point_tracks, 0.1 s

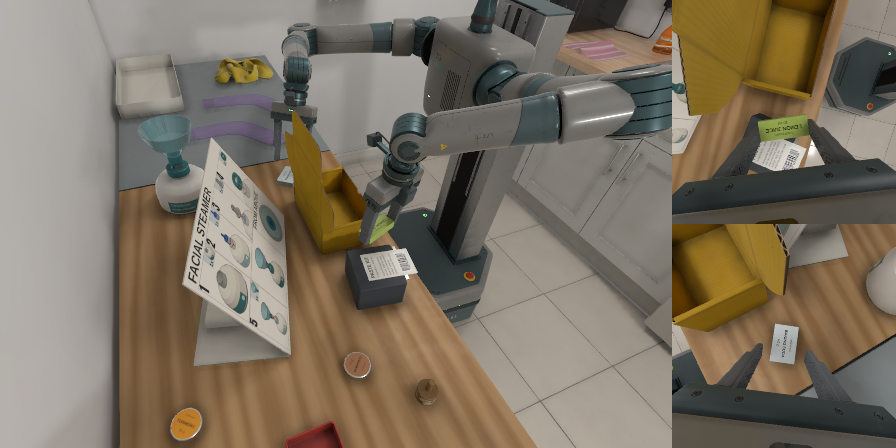R -140 -200 1184, -12 90 42, -97 -20 16, 78. L 98 9 881, -14 63 77, 72 -47 52, 84. Base. Camera 742, 3 -72 -69
0: (292.7, 119.1, 1.134)
1: (304.9, 161.2, 1.176)
2: (275.0, 155.6, 1.192)
10: (390.5, 190.9, 0.789)
11: (391.8, 216.5, 0.908)
12: (362.0, 237.9, 0.854)
base: (0.000, 0.000, 0.000)

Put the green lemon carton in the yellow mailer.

0: (292.7, 119.1, 1.134)
1: (304.9, 161.2, 1.176)
2: (275.0, 155.7, 1.192)
10: (362.3, 175.2, 0.837)
11: (370.6, 204.0, 0.949)
12: (336.7, 215.2, 0.915)
